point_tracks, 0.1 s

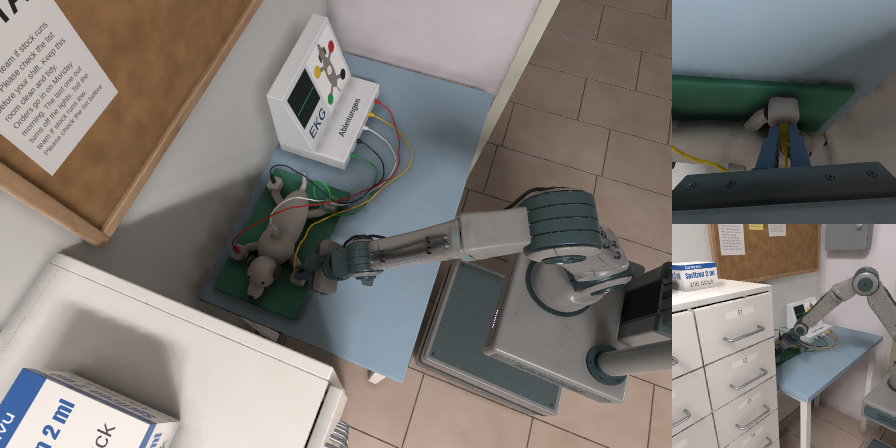R -83 115 992, -62 21 75, -16 91 -38, 11. Base. Camera 1022, -3 -39 -92
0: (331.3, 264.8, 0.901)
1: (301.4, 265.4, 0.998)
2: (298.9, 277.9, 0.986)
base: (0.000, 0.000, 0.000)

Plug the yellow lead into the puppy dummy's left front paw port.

0: (330.9, 264.6, 0.900)
1: (300.8, 267.5, 0.995)
2: (299.2, 275.5, 0.987)
